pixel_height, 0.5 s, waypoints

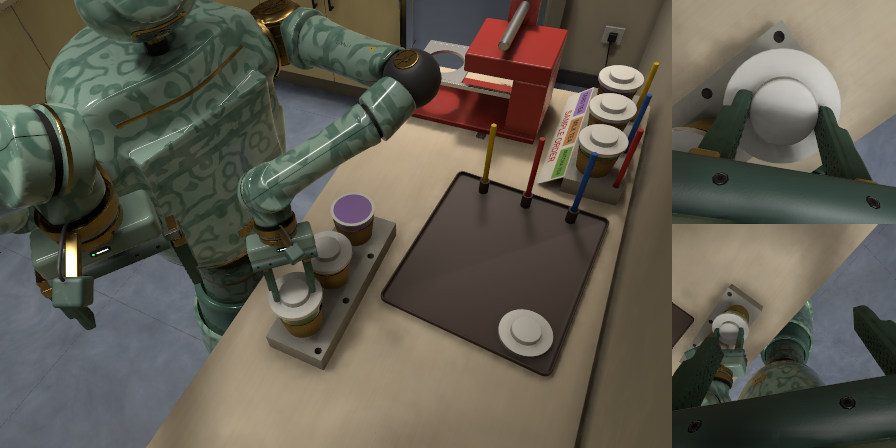R -266 465 305, 0 100 0, -91 0 -43, 110. L -159 779 502, 6 96 -28, -97 -1 -24, 54. Base. Camera 936, -8 77 64, 99 11 0

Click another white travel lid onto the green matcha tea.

R140293471 L294292142500500500512 B500500500
